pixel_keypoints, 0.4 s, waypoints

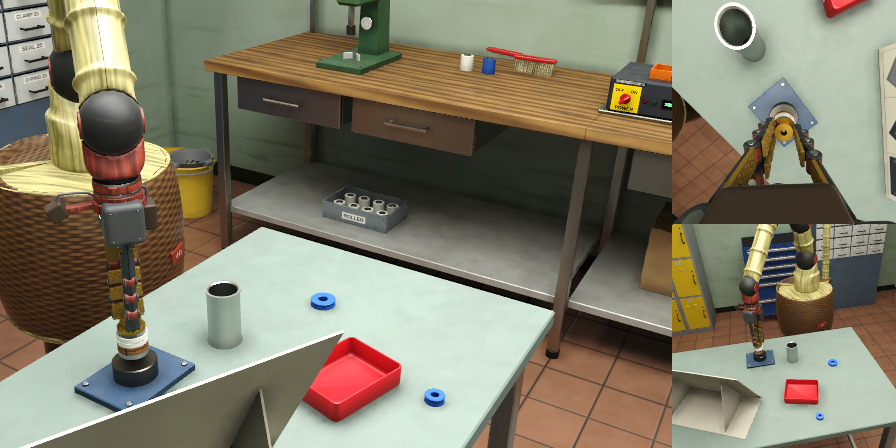R -294 123 1107, -2 91 41, 39 39 -83, 28. Camera 704, 2 -91 -42

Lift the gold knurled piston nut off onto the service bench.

R286510500281620486305626514
